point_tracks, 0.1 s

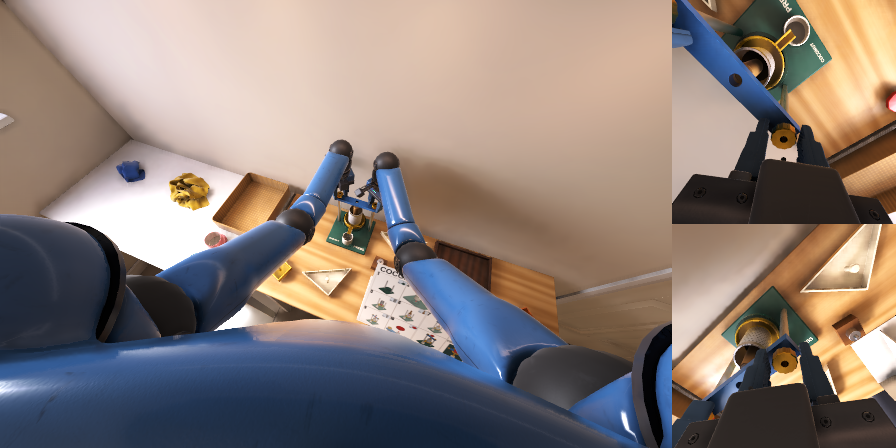R 156 -75 891, 0 50 87, 62 68 -39, 36. L 17 -122 919, 0 50 87, -95 28 -16, 35. Base. Camera 962, 0 -50 -87
0: (379.5, 184.7, 0.787)
1: (369.5, 199.7, 0.902)
2: (379.1, 208.8, 0.880)
10: (339.6, 172.9, 0.815)
11: (332.7, 194.9, 0.914)
12: (345.4, 191.4, 0.923)
base: (0.000, 0.000, 0.000)

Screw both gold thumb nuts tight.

0: (379.5, 184.7, 0.787)
1: (367.7, 201.4, 0.898)
2: (380.9, 207.1, 0.884)
10: (339.6, 172.8, 0.815)
11: (333.4, 197.1, 0.909)
12: (344.7, 189.3, 0.929)
